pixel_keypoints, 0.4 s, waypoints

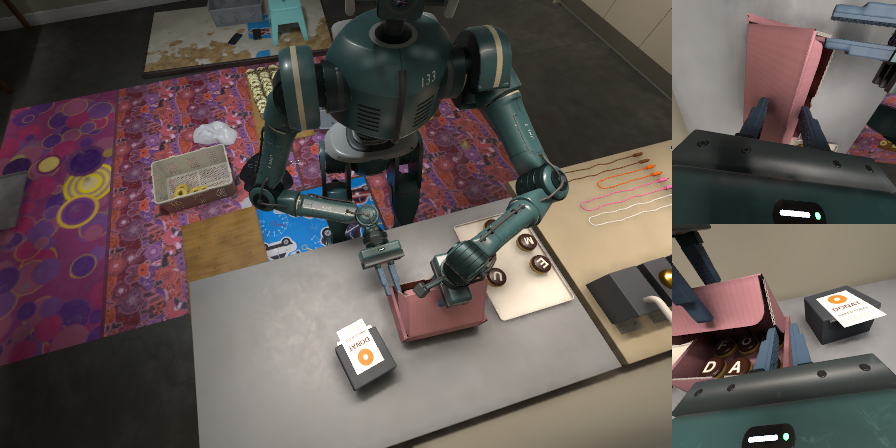R 149 172 849, 29 92 -26, -95 26 -15, 17. L 256 170 801, 3 48 88, -20 -86 48, 44. Base. Camera 946, -2 -48 -88

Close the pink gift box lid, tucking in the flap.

R516550438552589510533620470 L615577503597585501605617505 B500500500
